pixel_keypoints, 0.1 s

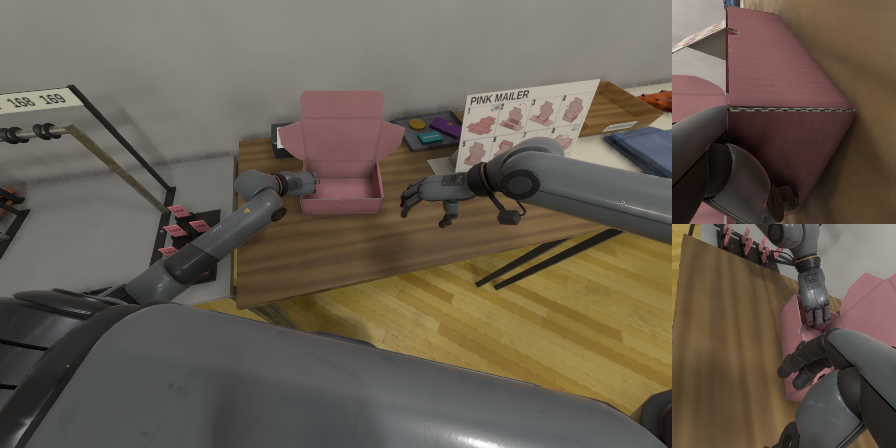R 212 -19 539, 0 53 85, -91 -36 23, 73, tips 17 2 123, 28 92 125, 6 91 125, -17 91 121. L -101 -124 737, -5 -22 97, -99 12 -2, 4, tips 15 -37 122, 24 -56 124, 6 -59 123, -14 -61 121. Base. Head 12 58. Camera 1371, 0 -53 -85

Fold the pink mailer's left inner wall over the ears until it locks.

R607435502607498501567476503t500500500i500500500m500500500r500500500 L467446506465442503469441504t505471486i499517492m500506498r500505498
